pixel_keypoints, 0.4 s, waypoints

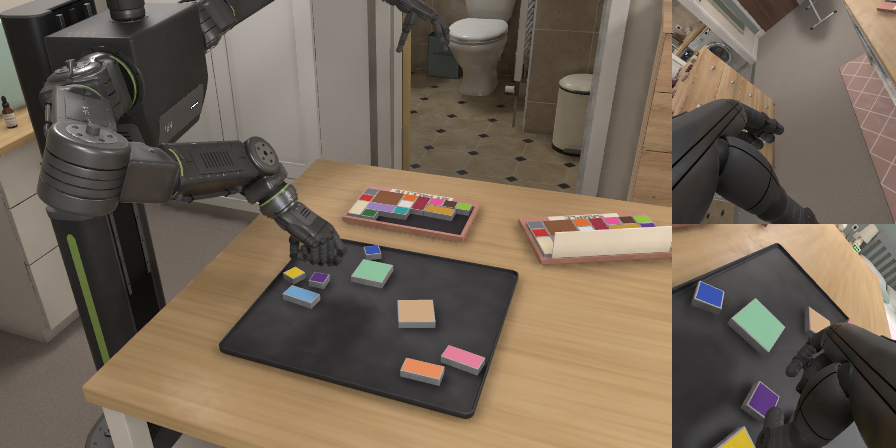R -30 68 1088, 5 87 50, 93 14 -34, 20, tips 14 17 90, 14 62 92, 5 37 62, -8 34 55, -18 33 50. L 189 -389 1449, 5 86 51, -100 3 5, 81, tips 13 10 103, 18 -89 104, 3 -90 105, -11 -90 102, -24 -88 86. Base. Camera 1496, -5 -86 -50

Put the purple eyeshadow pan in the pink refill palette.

R477493514470582514495589513t500500500i500500500m500500500l500500500 L585152500 B500500500
